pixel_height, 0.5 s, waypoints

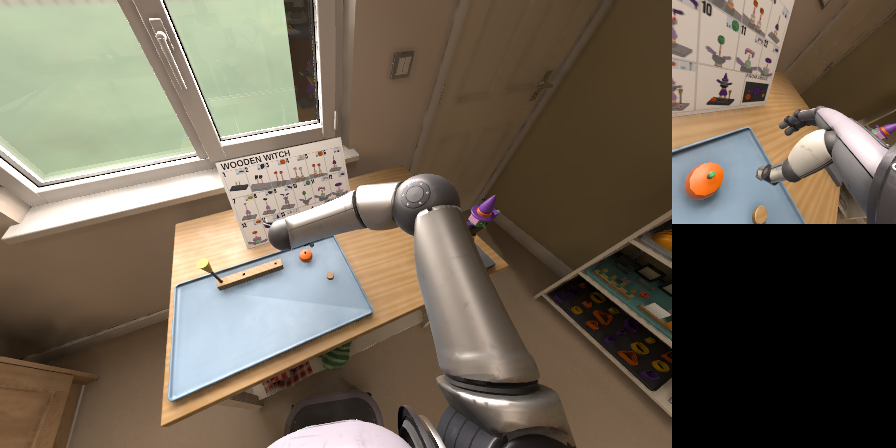R -48 533 420, 4 98 22, 68 -19 71, 59, tips 12 4 105, 20 75 105, 5 75 105, -8 34 55. Base. Head -7 49. Camera 658, 0 75 66, 100 0 0

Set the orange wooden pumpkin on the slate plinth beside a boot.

R302246073503516499501t500500500i500500500m500500500r500500499 B500500500
